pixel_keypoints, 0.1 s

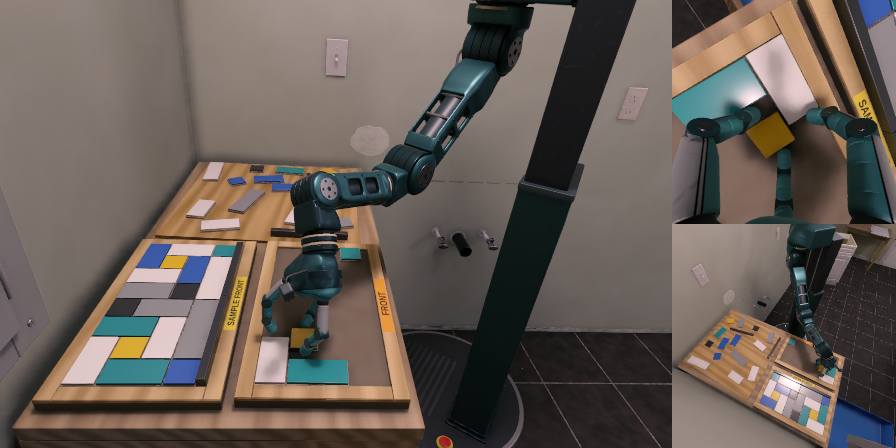R -71 187 719, -32 88 35, -52 -47 71, 62, tips 0 -40 153, 33 19 152, -34 20 152. Base. Camera 565, 6 -87 -49

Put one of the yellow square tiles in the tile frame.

R479572497468683492448641490t500500500i500500500m500499500 B500500500
